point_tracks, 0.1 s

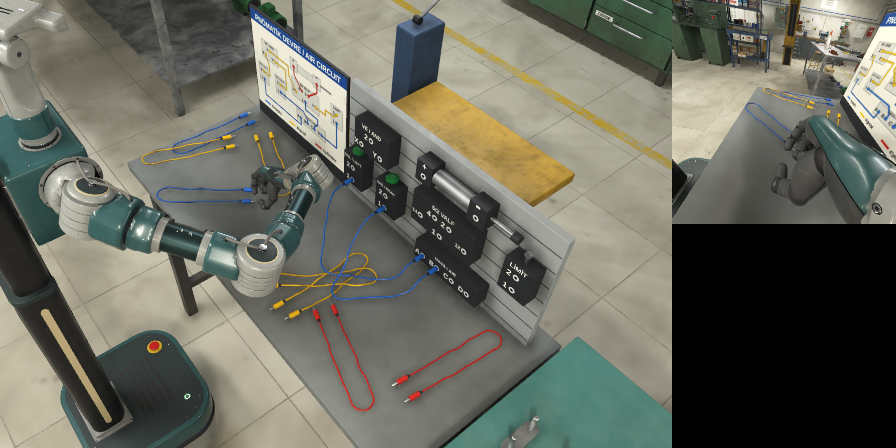R -202 -62 1619, -49 67 56, -43 -74 51, 11, tips 17 29 106, 17 65 108, 7 44 74, -10 40 66, -22 39 60. Base. Camera 1277, 0 -67 -74
0: (276.3, 165.0, 1.552)
1: (258.2, 203.2, 1.611)
2: (253.8, 194.6, 1.627)
3: (0.017, 0.029, 0.106)
4: (0.017, 0.065, 0.108)
5: (0.007, 0.044, 0.074)
6: (-0.010, 0.040, 0.066)
7: (-0.022, 0.039, 0.060)
base: (0.000, 0.000, 0.000)

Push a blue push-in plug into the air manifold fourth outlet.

0: (262.8, 156.0, 1.569)
1: (254.4, 200.2, 1.616)
2: (246.4, 194.1, 1.630)
4: (0.018, 0.065, 0.108)
6: (-0.010, 0.041, 0.066)
7: (-0.021, 0.040, 0.059)
